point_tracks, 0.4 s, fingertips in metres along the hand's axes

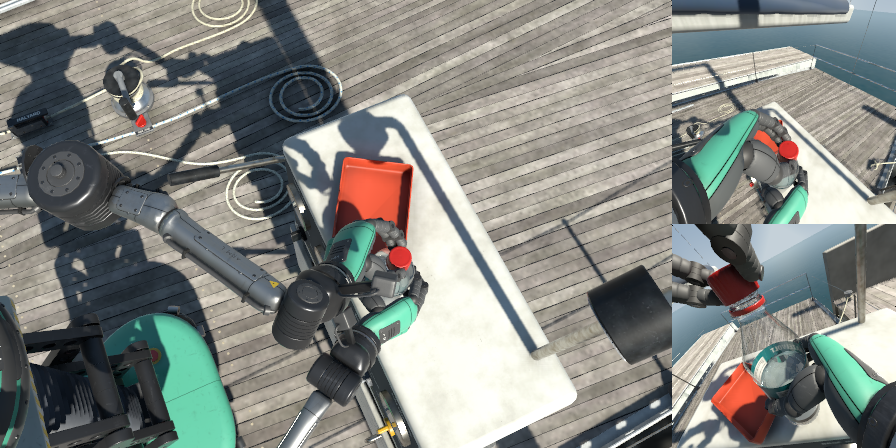R 88 81 980, -7 -64 77, 100 -7 3, 61, tips 16 5 124, 21 79 125, 5 82 125, -13 83 122, -28 77 109. L 87 49 832, 63 24 74, 6 93 -36, 27, tips 16 -26 124, 23 -69 125, 7 -68 125, -10 -42 56, -22 -41 51. Camera 1065, 0 -35 -94
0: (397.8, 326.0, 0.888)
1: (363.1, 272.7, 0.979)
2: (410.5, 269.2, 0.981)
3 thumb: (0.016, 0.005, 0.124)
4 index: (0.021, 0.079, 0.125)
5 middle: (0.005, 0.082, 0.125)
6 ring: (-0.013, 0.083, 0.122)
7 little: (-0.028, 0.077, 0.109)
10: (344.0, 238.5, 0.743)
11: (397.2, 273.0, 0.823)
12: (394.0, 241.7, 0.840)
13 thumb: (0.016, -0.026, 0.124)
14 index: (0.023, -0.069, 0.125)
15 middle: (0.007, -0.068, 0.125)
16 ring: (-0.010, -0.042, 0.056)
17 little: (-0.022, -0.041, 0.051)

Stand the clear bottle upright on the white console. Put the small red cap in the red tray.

0: (397.0, 326.3, 0.887)
1: (367.2, 272.6, 0.978)
2: (405.9, 270.0, 0.980)
3 thumb: (0.016, 0.034, 0.121)
4 index: (0.021, 0.063, 0.122)
5 middle: (0.005, 0.071, 0.123)
6 ring: (-0.013, 0.079, 0.121)
7 little: (-0.026, 0.075, 0.109)
10: (343.7, 236.1, 0.735)
11: (396.7, 266.1, 0.819)
12: (394.4, 244.3, 0.830)
13 thumb: (0.018, -0.054, 0.114)
14 index: (0.022, -0.055, 0.121)
15 middle: (0.006, -0.055, 0.120)
16 ring: (-0.011, -0.042, 0.056)
17 little: (-0.021, -0.041, 0.051)
